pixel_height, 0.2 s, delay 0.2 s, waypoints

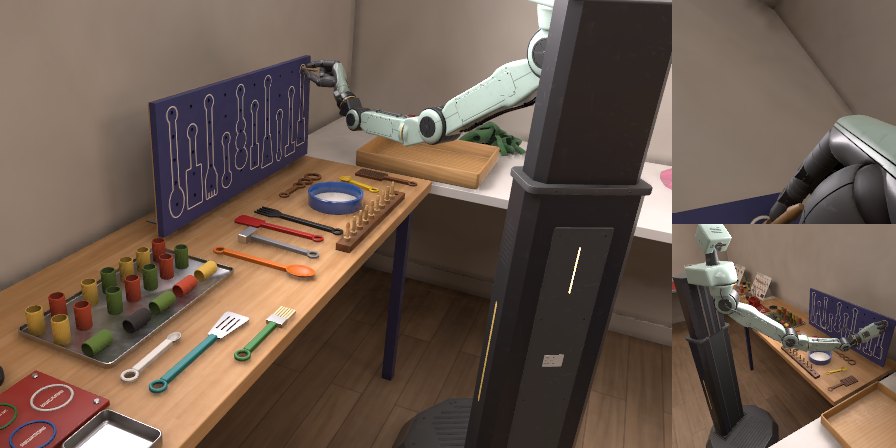R -65 415 2106, -89 -5 45, 35 -70 62, 0, tips 19 45 147, 22 67 150, 8 54 76, -13 52 68. Base. Camera 744, 2 42 91, 100 -5 0

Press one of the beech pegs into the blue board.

R309069329500501499500t502513496i502488496m500499501r500499500 B500500500
